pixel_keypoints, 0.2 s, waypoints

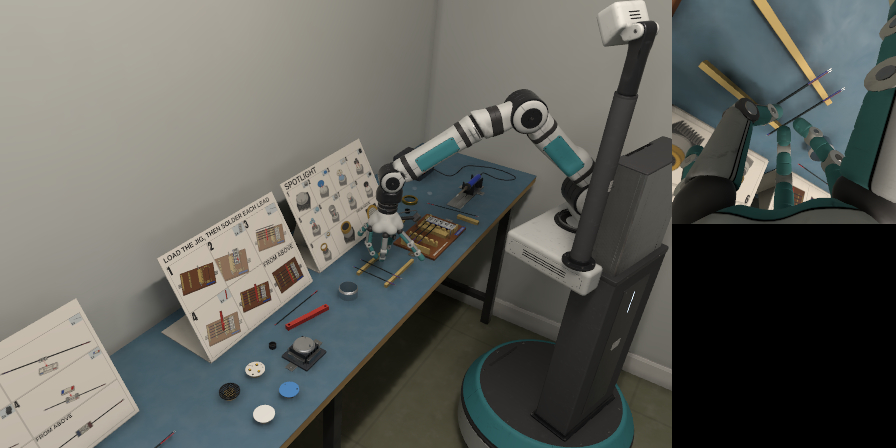R 140 90 1796, -7 88 47, -62 33 -71, 19, tips 0 -16 146, 116 -38 125, 12 16 148, -10 14 148, -109 -35 131. Base. Camera 1105, 1 -84 -53

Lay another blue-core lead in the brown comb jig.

R548507512546555510541560513t500501500i500500500m500499500r500499500l498499498 B500500500
